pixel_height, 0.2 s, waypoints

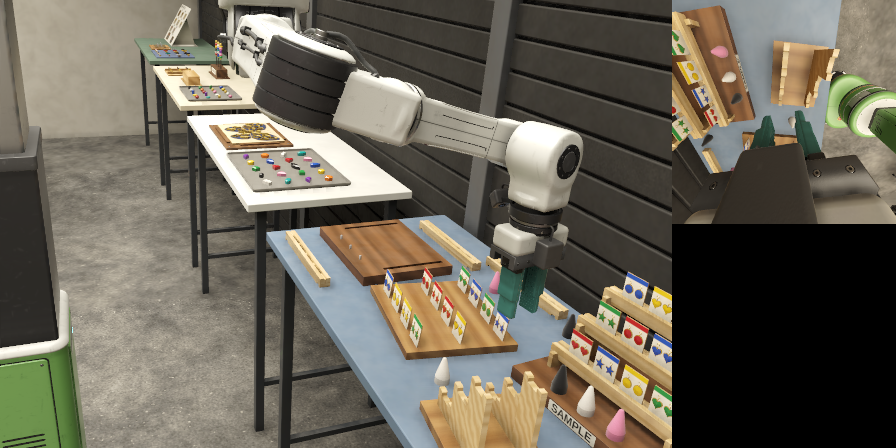R 286 448 814, 0 100 0, -88 0 -47, 32. Base. Camera 671, 2 38 92, 100 -5 0

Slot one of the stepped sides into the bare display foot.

R516325192500518500500 B500500500
